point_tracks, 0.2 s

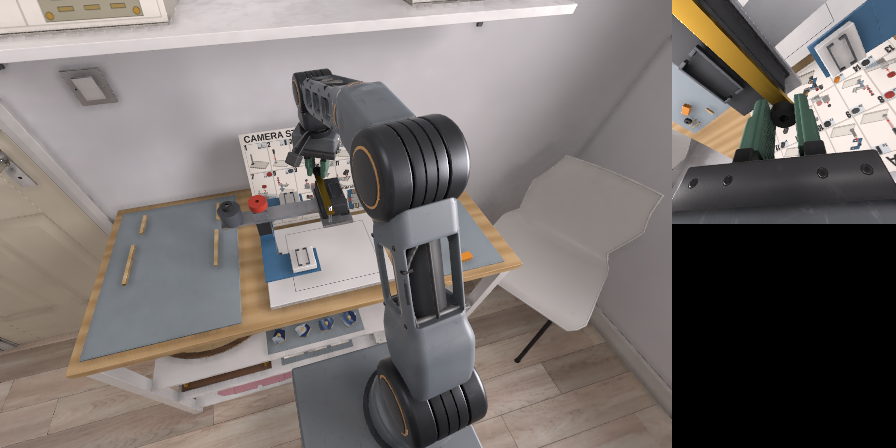R -44 -134 692, -1 65 76, -97 -18 14, 23. Base. Head -15 50. Camera 738, 0 -64 -77
0: (314.4, 122.1, 0.601)
1: (325.3, 169.0, 0.689)
2: (308.4, 166.4, 0.695)
base: (0.000, 0.000, 0.000)
head: (-0.261, 0.872)

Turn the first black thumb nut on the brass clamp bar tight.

0: (314.2, 122.2, 0.601)
1: (321.8, 170.5, 0.685)
2: (311.9, 164.9, 0.699)
head: (-0.260, 0.872)
